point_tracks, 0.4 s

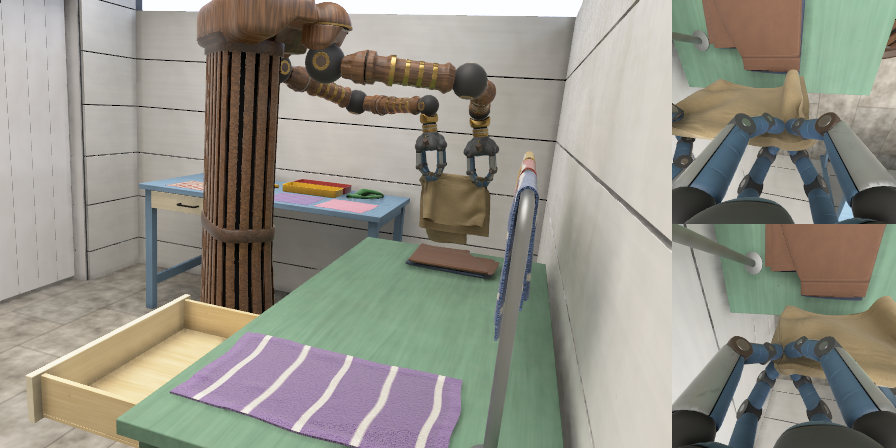R 571 -160 2063, 9 98 17, -43 -11 89, 12, tips 0 -15 175, 16 -1 175, -2 17 175, -13 0 174. L 387 -188 2124, 9 98 17, -90 15 -41, 9, tips 0 16 177, 15 2 176, 0 -13 176, -12 -3 175. Base. Camera 1343, 7 -97 -22
0: (480.3, 151.0, 2.043)
1: (484.5, 182.2, 2.048)
2: (478.9, 181.8, 2.077)
3: (0.000, -0.015, 0.175)
4: (0.016, -0.001, 0.175)
5: (-0.002, 0.017, 0.175)
6: (-0.013, 0.000, 0.174)
10: (429.8, 146.1, 2.104)
11: (428.5, 176.6, 2.118)
12: (434.6, 175.8, 2.130)
13: (0.000, 0.016, 0.177)
14: (0.015, 0.002, 0.176)
15: (0.000, -0.013, 0.176)
16: (-0.012, -0.003, 0.175)
base: (0.000, 0.000, 0.000)

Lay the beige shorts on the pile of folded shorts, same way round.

0: (486.6, 152.7, 2.038)
1: (490.0, 183.8, 2.048)
2: (486.4, 183.5, 2.067)
3: (0.000, -0.007, 0.171)
4: (0.002, 0.000, 0.167)
5: (0.000, 0.003, 0.167)
6: (-0.001, 0.000, 0.167)
10: (435.6, 147.6, 2.100)
11: (435.4, 178.0, 2.116)
12: (439.5, 177.4, 2.125)
13: (0.000, 0.005, 0.170)
14: (-0.002, 0.000, 0.166)
15: (0.000, 0.002, 0.166)
16: (0.002, 0.000, 0.167)
